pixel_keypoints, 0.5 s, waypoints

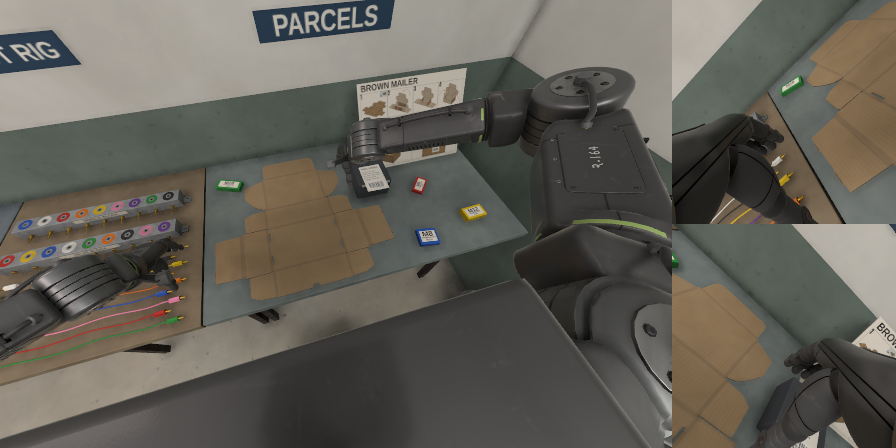R 26 -149 648, 0 53 85, -28 -81 51, 81, tips 13 -10 103, 18 89 104, 3 90 105, -11 90 102, -24 88 86. L -366 97 513, 0 52 85, 27 82 -50, 81, tips 13 10 103, 18 -89 104, 3 -90 105, -11 -90 102, -24 -88 86. Base. Head -16 58. Camera 661, 0 -52 -85

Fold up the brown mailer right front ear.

R502425480511494465485465455 L301526500 B500500500
